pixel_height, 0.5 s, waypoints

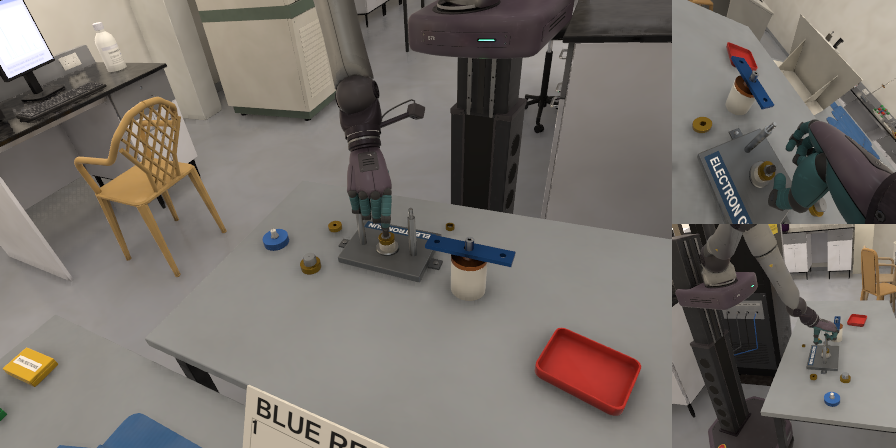R 14 493 652, 1 100 -6, 3 -6 -100, 22, tips 17 21 107, 17 73 108, 6 44 74, -10 40 66, -21 39 59. Base. Camera 578, -9 60 80, 99 15 0

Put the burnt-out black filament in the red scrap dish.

R384235049499500500501t500500500i500500499m500500500r500500500l500501499 B500500500
